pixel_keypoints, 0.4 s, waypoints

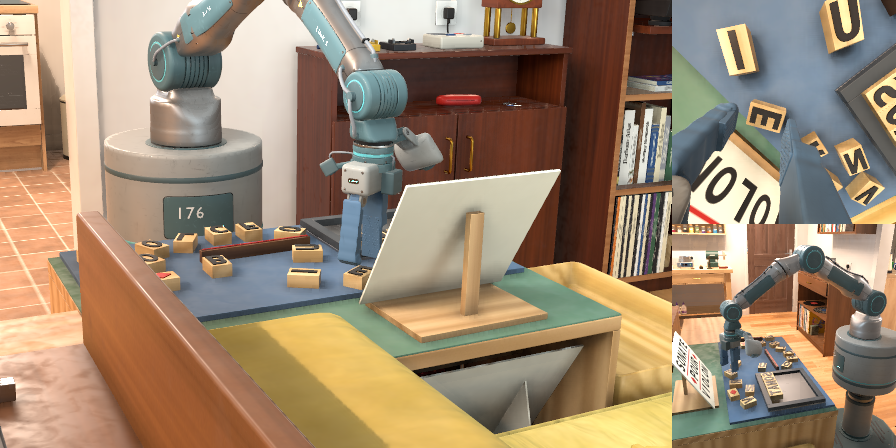R 54 42 1510, -2 96 28, 51 -23 83, 56. Base. Camera 515, 2 -96 -28

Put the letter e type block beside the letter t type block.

R534455505520573505543555505 B500500500
